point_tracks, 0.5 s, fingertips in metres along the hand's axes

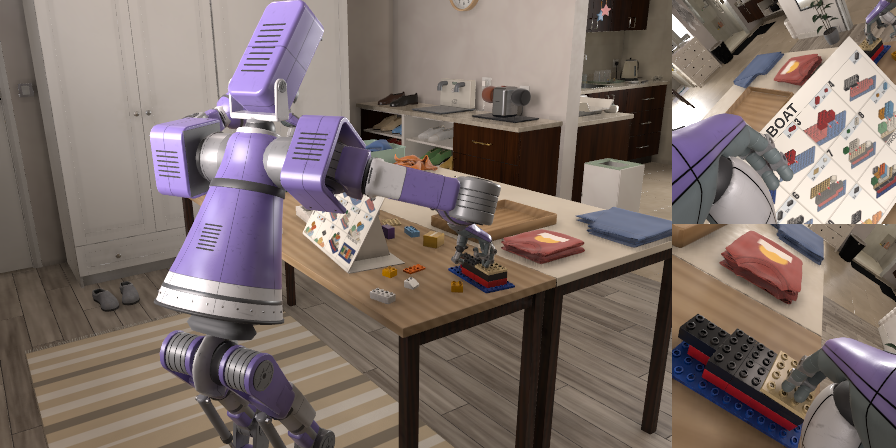R 371 111 1694, -4 95 31, 93 -8 37, 64, tips 16 16 107, 21 97 125, 4 93 123, -10 40 66. L -108 -226 2007, 3 95 30, -100 4 -2, 46, tips 15 -17 124, 23 -78 125, 6 -78 125, -10 -41 66. Base. Camera 1498, -3 -95 -30
0: (474.6, 221.9, 1.657)
1: (456.6, 264.9, 1.678)
2: (482.5, 261.9, 1.709)
3 thumb: (0.016, 0.016, 0.107)
4 index: (0.021, 0.097, 0.125)
5 middle: (0.004, 0.093, 0.123)
6 ring: (-0.010, 0.040, 0.066)
10: (300.1, 116.7, 1.971)
11: (291.8, 154.0, 2.006)
12: (312.1, 153.2, 2.008)
13 thumb: (0.015, -0.017, 0.124)
14 index: (0.023, -0.078, 0.125)
15 middle: (0.006, -0.078, 0.125)
16 ring: (-0.010, -0.041, 0.066)
base: (0.000, 0.000, 0.000)

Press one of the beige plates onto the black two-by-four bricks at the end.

0: (473.3, 220.8, 1.661)
1: (454.2, 263.6, 1.675)
2: (480.0, 262.2, 1.707)
4 index: (0.021, 0.098, 0.125)
5 middle: (0.005, 0.094, 0.127)
6 ring: (-0.010, 0.040, 0.067)
10: (301.0, 116.8, 1.973)
11: (292.6, 154.1, 2.008)
12: (312.9, 153.4, 2.010)
13 thumb: (0.015, -0.016, 0.124)
